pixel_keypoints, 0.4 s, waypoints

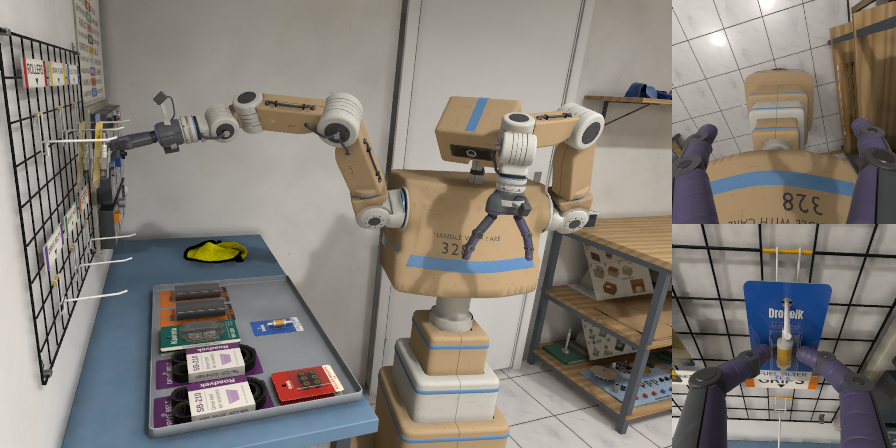R -470 -163 951, -92 26 -28, -35 -28 89, 23, tips 0 -19 146, 0 20 146. L 364 68 1029, -6 96 28, -99 -2 -15, 126, tips 0 75 146, 0 -74 147. Base. Camera 566, 7 -96 -28

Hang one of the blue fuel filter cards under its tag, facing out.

R333364500273385497275380503t500498500i500502500 L669466500630543500690544500 B500500500
